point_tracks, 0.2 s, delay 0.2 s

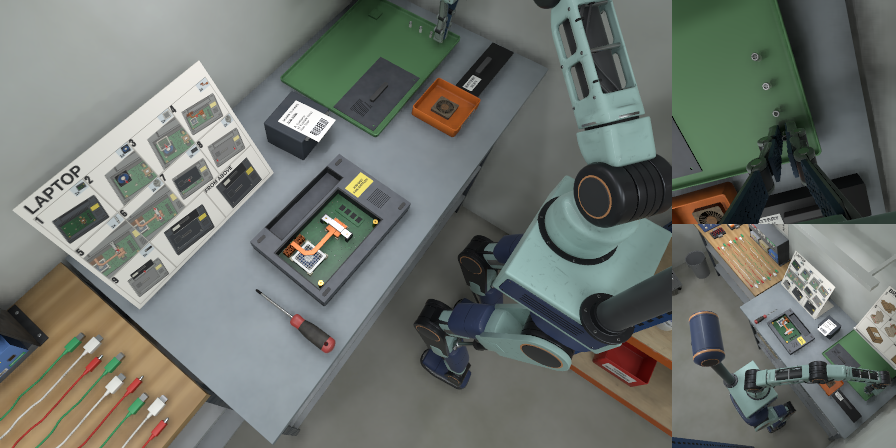R 289 -524 1191, -1 46 89, 65 -67 35, 8. Base. Camera 884, 0 -45 -89
0: (451.1, -8.9, 1.085)
1: (437.5, 34.5, 1.186)
2: (443.2, 29.3, 1.196)
base: (0.000, 0.000, 0.000)

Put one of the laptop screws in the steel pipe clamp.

0: (439.8, 0.0, 1.025)
1: (427.3, 44.4, 1.128)
2: (431.7, 40.4, 1.135)
base: (0.000, 0.000, -0.001)
